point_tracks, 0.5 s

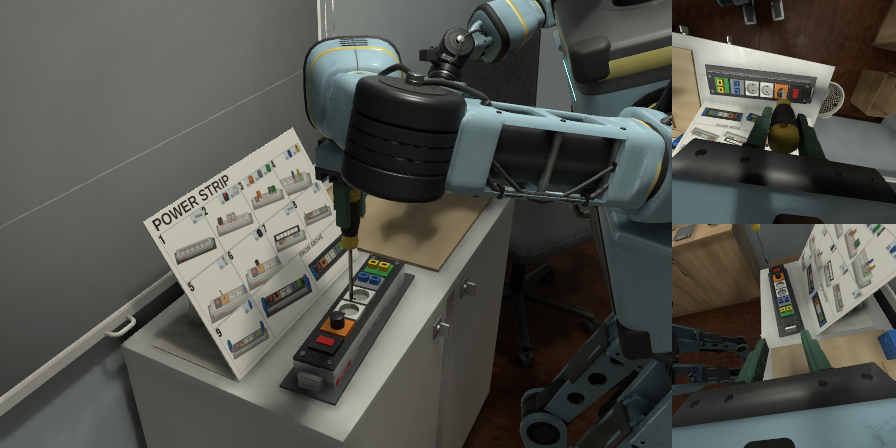R 173 -175 1275, -35 89 -28, -89 -22 41, 46. L 22 -16 948, 2 86 51, -53 44 -72, 33. Base. Camera 753, -2 -86 -51
0: (440.5, 84.7, 1.309)
1: (437.9, 137.7, 1.261)
2: (406.6, 132.3, 1.288)
10: (349.0, 136.3, 0.887)
11: (340.6, 219.8, 0.929)
12: (359.1, 204.3, 0.967)
base: (0.000, 0.000, 0.000)

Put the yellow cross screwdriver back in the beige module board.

0: (440.5, 84.9, 1.308)
1: (437.9, 137.9, 1.261)
2: (406.6, 132.5, 1.288)
10: (323.0, 166.8, 0.827)
11: (324.5, 249.2, 0.880)
12: (328.0, 241.6, 0.896)
